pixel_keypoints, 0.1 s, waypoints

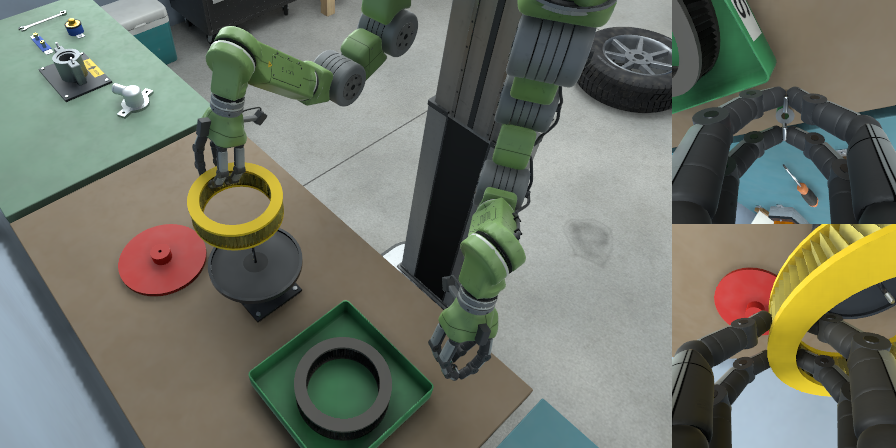R -237 -96 1040, -26 75 61, 64 61 -48, 16, tips 19 -16 146, 18 16 147, -18 15 146, -18 -16 146. L 207 249 924, -10 82 56, 96 -7 28, 0, tips 19 8 145, 18 -6 146, -18 -6 145, -18 7 146. Base. Camera 983, 0 -63 -77

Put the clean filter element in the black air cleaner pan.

R392373500381444497386453503t500516493i500476489m500478489r500523490 L633635499621707500611709500t500477486i500530481m500534476r500468480 B500500500
